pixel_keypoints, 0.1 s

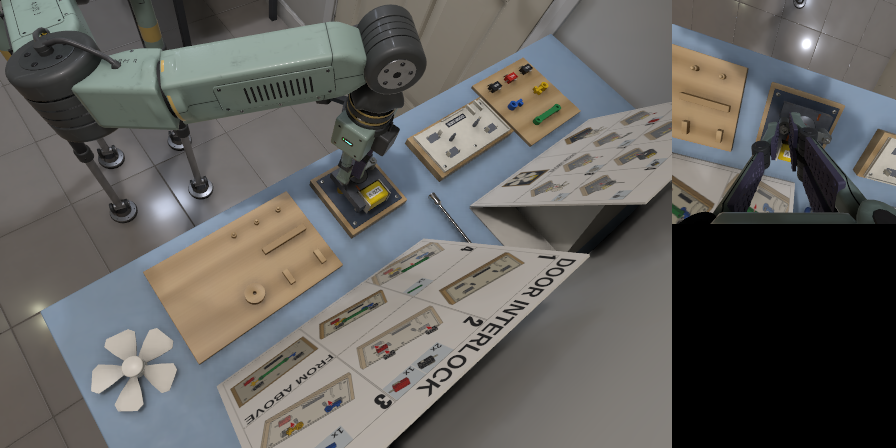R 20 -90 660, -16 41 90, 58 -70 42, 12. Camera 642, 16 -41 -90

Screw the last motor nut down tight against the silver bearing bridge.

R527351503508425506515413499
